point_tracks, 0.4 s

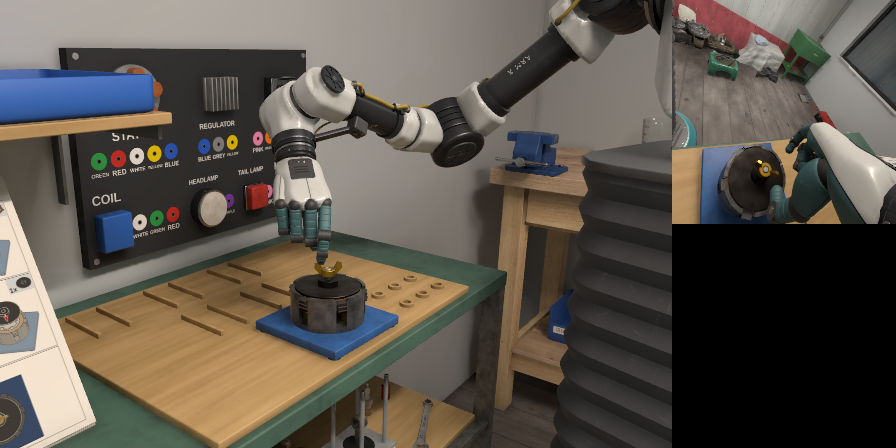R -27 43 864, 5 98 22, 19 20 -96, 31, tips 16 16 112, 15 82 116, 6 43 74, -10 40 66, -22 39 59. Base. Camera 405, 1 -96 -27
0: (311.3, 168.8, 0.839)
1: (313.2, 248.8, 0.889)
2: (319.0, 257.9, 0.840)
3: (0.016, 0.016, 0.112)
4: (0.015, 0.082, 0.116)
5: (0.006, 0.043, 0.074)
6: (-0.010, 0.040, 0.066)
7: (-0.022, 0.039, 0.059)
base: (0.000, 0.000, 0.000)

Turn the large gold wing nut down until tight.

0: (316.5, 164.2, 0.850)
1: (314.9, 240.5, 0.913)
2: (323.1, 254.1, 0.845)
3: (0.016, 0.001, 0.124)
4: (0.015, 0.092, 0.126)
6: (-0.010, 0.040, 0.065)
7: (-0.021, 0.039, 0.059)
